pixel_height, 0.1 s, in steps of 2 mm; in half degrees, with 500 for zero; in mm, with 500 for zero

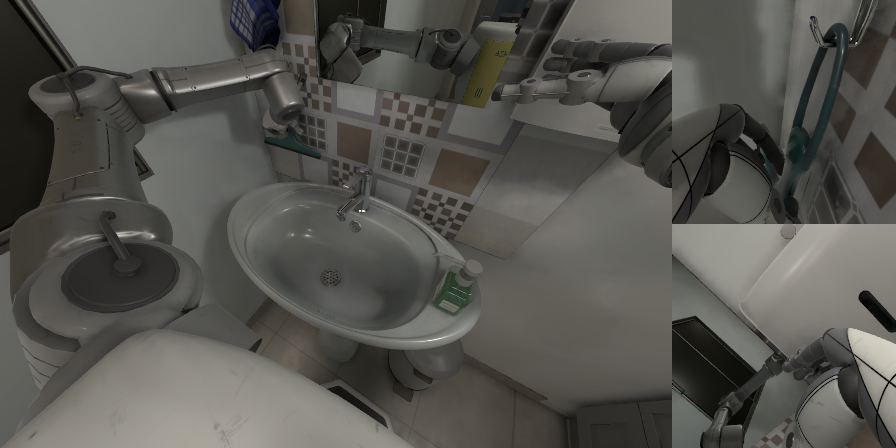R 232 73 307, -60 9 80, 79 -9 60, 104, tips 9 -10 133, 25 112 135, 7 113 135, -11 113 131. L -149 349 727, 30 79 54, 91 -6 -42, 13, tips 16 -30 122, 21 -69 124, 7 -48 68, -11 -46 60. Camera 1389, 0 74 67, 100 0 0

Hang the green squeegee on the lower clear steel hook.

R536069658500500500500 L290131520500500500504t500504499i499494499m500500502r500501501
